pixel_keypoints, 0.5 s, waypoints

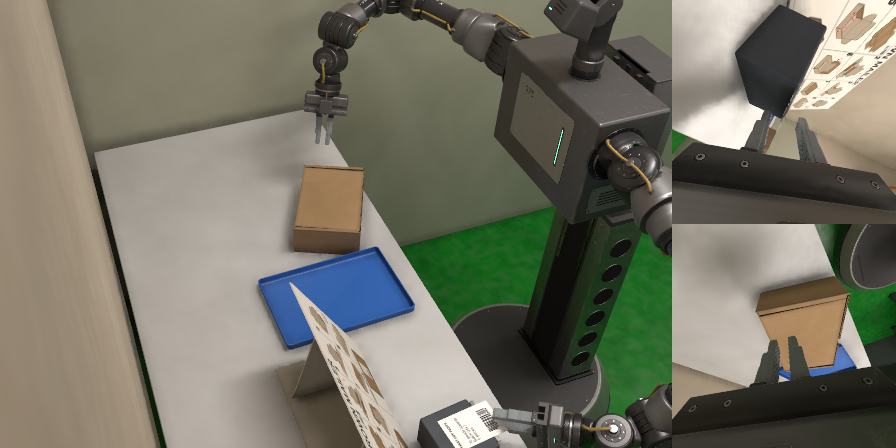R -35 -223 2020, -10 93 36, 99 11 0, 14. L 321 383 1500, -94 -7 34, -22 -64 -74, 35. Base. Camera 1370, 1 -74 -68

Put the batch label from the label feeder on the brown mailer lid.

R490306500480371500492374500 L725805500662786509662793491 B500500500
